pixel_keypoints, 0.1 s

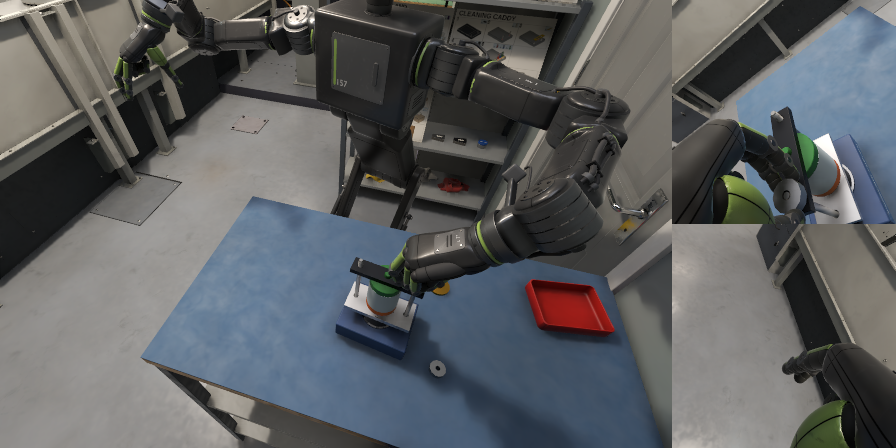R -444 -330 786, -2 67 74, -84 39 -37, 96, tips 15 -12 123, 24 105 124, 6 106 125, -10 40 66, -21 39 60. L 136 92 518, -2 67 74, 97 18 -14, 20, tips 14 -30 124, 24 -65 125, 6 -65 125, -10 -40 63, -21 -39 57. Base. Camera 639, 2 -67 -74

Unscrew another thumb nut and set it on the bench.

R296216500t500500500i499500500r500500500l500499501 L602510500591581509575585490t504480494i497512496m500511496r500500497l500499498
